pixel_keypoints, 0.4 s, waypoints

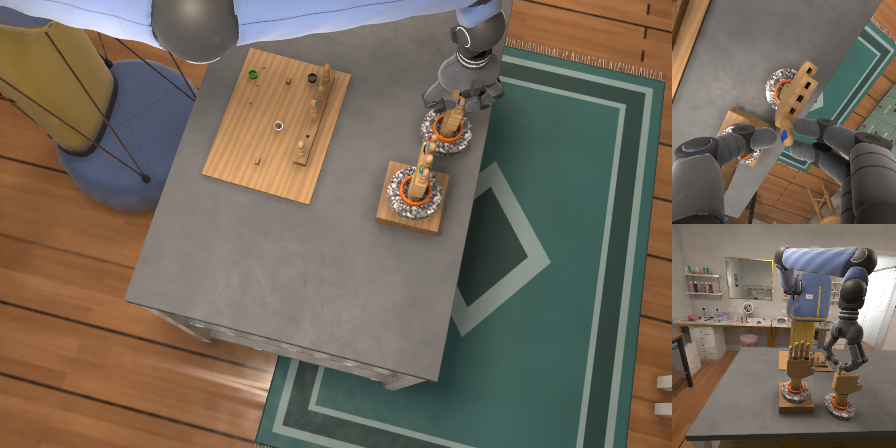R 251 -244 1248, 6 30 95, 98 -22 1, 16, tips 0 -20 158, 15 19 160, -15 18 160. Base. Camera 2147, 1 -29 -96

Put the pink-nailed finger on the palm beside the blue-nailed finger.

R629259478610312480630305480t500497500i500503500m500504500 B500500500
